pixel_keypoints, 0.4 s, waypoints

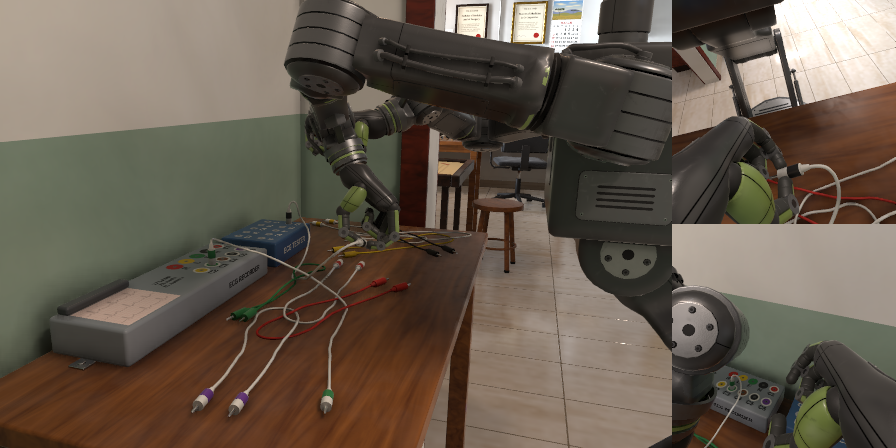R -18 -111 1012, -45 85 -28, -89 -42 14, 22, tips 17 21 106, 17 73 108, 6 43 74, -10 41 66, -22 39 60. L 41 41 875, -27 96 -11, -96 -26 10, 1, tips 18 -35 106, 19 -57 107, 7 -45 63, -10 -42 56, -22 -41 51. Base. Camera 333, 1 -97 -23

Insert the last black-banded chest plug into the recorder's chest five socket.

R518327500499414500479400500t500500501i500500500m500500500r500500499l501500499 L520427549508528519518532528t501492496i502508496m500500500r500500500l500500500 B500500500
